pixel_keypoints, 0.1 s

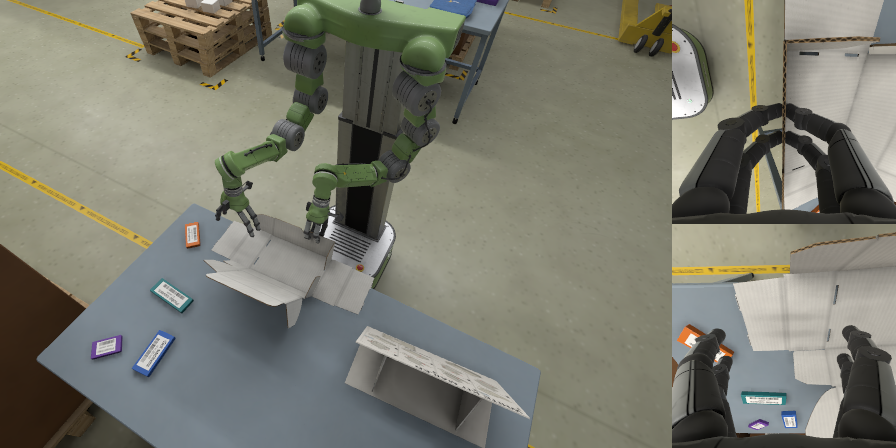R -353 -5 1290, -10 69 72, 89 39 -25, 126, tips 19 -74 146, 18 74 147, -18 74 147, -18 -74 147. L -80 50 1322, -18 81 56, -39 46 -80, 0, tips 18 6 145, 18 -6 145, -18 -6 146, -18 6 146. Base. Camera 1959, 2 -59 -80

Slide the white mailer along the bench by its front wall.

R398460500t500500500i500500500m500500500r500500500 L486480498479523498482519498t500475484i500534476m500535475r500465475 B500500500
